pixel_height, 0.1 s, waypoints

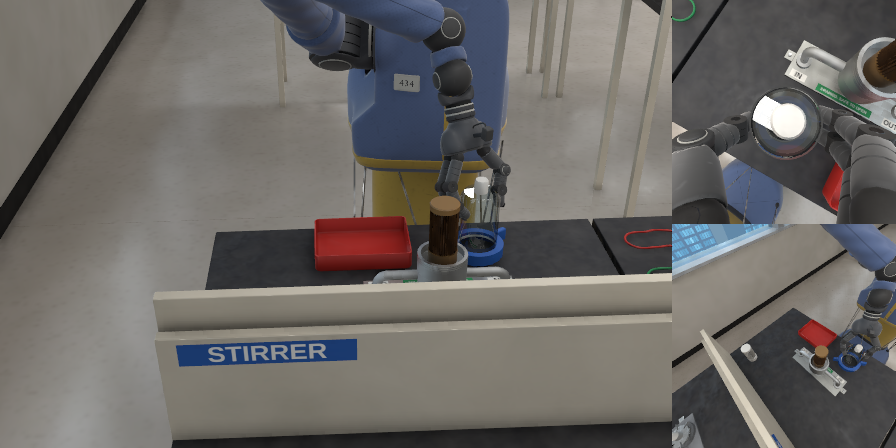R 273 842 1453, 21 90 -39, -89 1 -46, 73, tips 0 -47 176, 15 48 178, -15 49 178. Base. Camera 958, -1 52 85, 100 3 0

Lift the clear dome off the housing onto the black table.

R478203116500500500509t500495500i500505500m500505500 B500500500
